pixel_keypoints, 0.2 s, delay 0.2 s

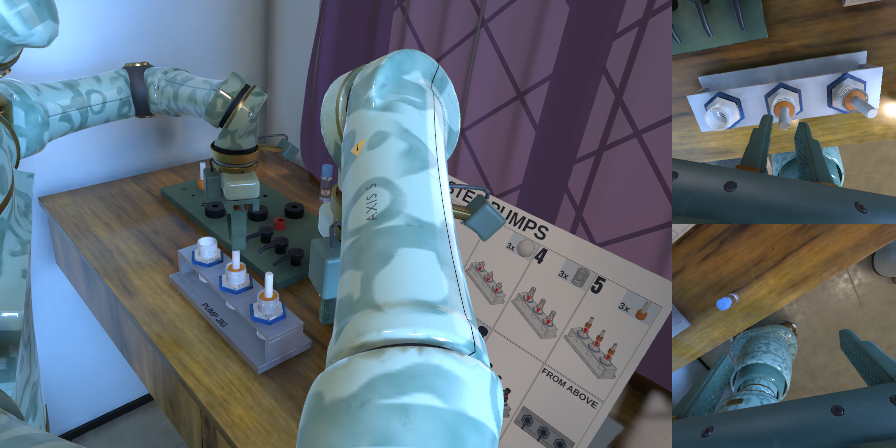R 19 110 478, -8 86 50, 39 49 -78, 110. L -154 20 871, -8 86 50, 33 50 -80, 24. Base. Camera 614, 8 -86 -50

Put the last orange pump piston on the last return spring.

R538511500 L390360561394473557389455555 B500500500
